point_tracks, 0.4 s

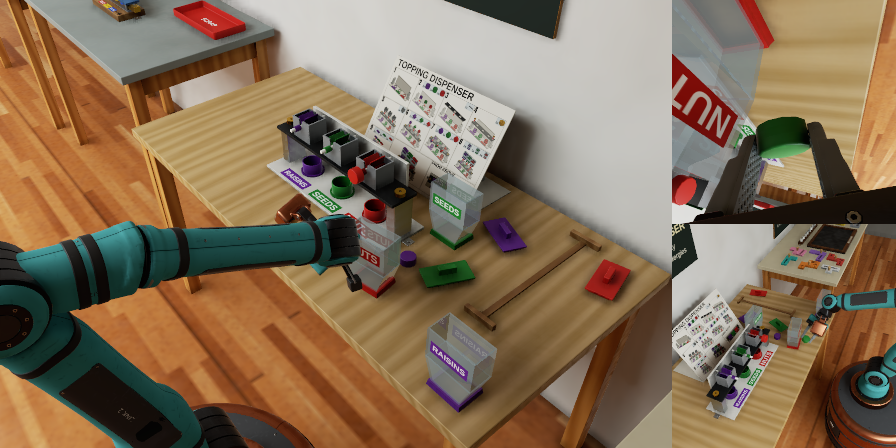R -12 62 1311, -5 14 99, -73 67 -13, 38. Base. Camera 1000, -4 -77 -64
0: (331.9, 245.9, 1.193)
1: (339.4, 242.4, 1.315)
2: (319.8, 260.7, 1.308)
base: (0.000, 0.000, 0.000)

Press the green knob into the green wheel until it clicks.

0: (307.8, 222.9, 1.217)
1: (319.0, 220.6, 1.338)
2: (308.6, 239.9, 1.334)
